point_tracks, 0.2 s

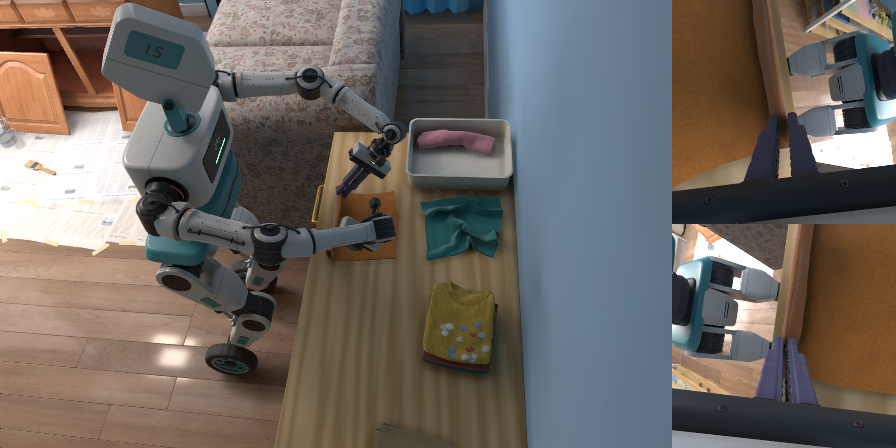R -5 46 1773, -49 13 86, 81 43 40, 4. L 20 -102 1880, -59 65 48, -80 -44 -40, 11. Base. Camera 1493, -11 -60 -79
0: (354.3, 234.0, 1.670)
1: (329.9, 236.9, 1.768)
2: (336.6, 240.3, 1.778)
10: (364.7, 164.5, 1.823)
11: (337.4, 188.6, 1.874)
12: (345.3, 193.1, 1.887)
base: (0.000, 0.000, 0.000)

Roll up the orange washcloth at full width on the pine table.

0: (356.3, 234.1, 1.669)
1: (331.9, 237.0, 1.767)
2: (338.6, 240.5, 1.777)
10: (366.4, 164.6, 1.822)
11: (339.7, 189.0, 1.875)
12: (347.1, 193.1, 1.887)
